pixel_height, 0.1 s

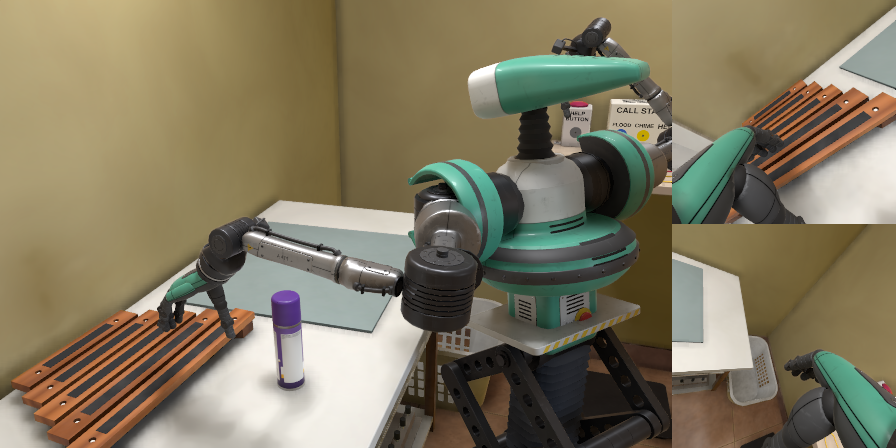R 540 318 1587, 0 100 0, -49 0 87, 96, tips 15 -12 123, 21 106 124, 4 106 125, -13 107 122, -28 104 102. L -254 554 951, 2 100 5, 91 0 -42, 96, tips 15 11 123, 21 -105 124, 4 -106 126, -13 -105 122, -27 -101 104. Base. Camera 698, -1 36 93, 100 3 0

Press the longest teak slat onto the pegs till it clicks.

R548109380500500500500 L207311175497500501500t500500500i500500500m500499500r500498499l500496498 B500500500
